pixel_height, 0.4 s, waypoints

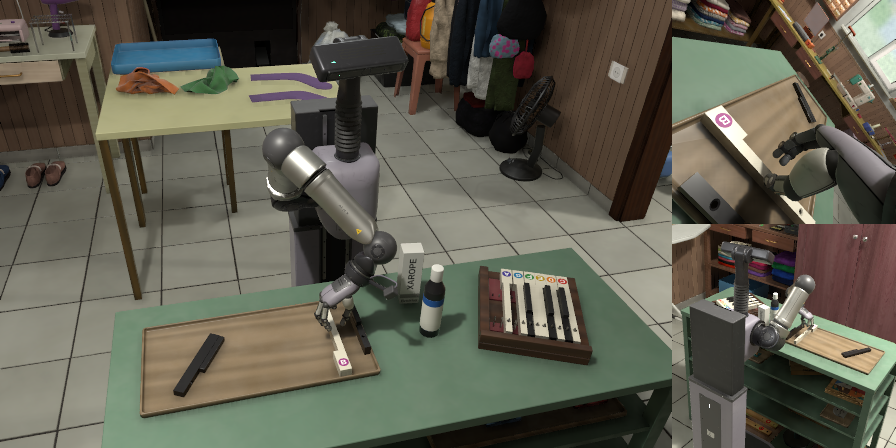R 13 887 946, 0 100 -1, -96 0 -27, 20, tips 12 23 104, 20 56 106, 5 56 106, -8 34 55. Base. Camera 945, 1 55 83, 100 -2 0

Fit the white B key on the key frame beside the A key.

R334331030501500500500t500500500i500499500m500499500r500500500
